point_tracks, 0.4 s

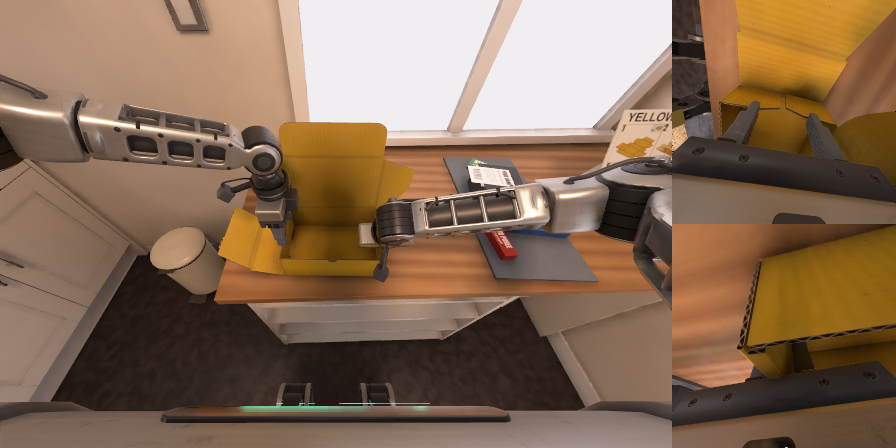R 110 48 580, 5 24 97, -100 3 4, 20. L -122 9 528, 0 61 79, 1 -79 61, 64. Base. Head 0 52. Camera 1307, 0 -62 -79
0: (385.5, 232.1, 0.463)
1: (385.4, 241.2, 0.579)
2: (370.0, 241.6, 0.581)
10: (271.7, 189.8, 0.433)
11: (285.8, 213.3, 0.553)
12: (280.6, 241.9, 0.502)
base: (0.000, 0.000, 0.000)
head: (-0.001, 0.907)

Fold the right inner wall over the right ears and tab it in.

0: (381.4, 237.2, 0.477)
1: (388.4, 243.8, 0.590)
2: (369.4, 245.4, 0.596)
10: (272.1, 192.0, 0.438)
11: (285.8, 215.2, 0.558)
12: (280.5, 243.6, 0.506)
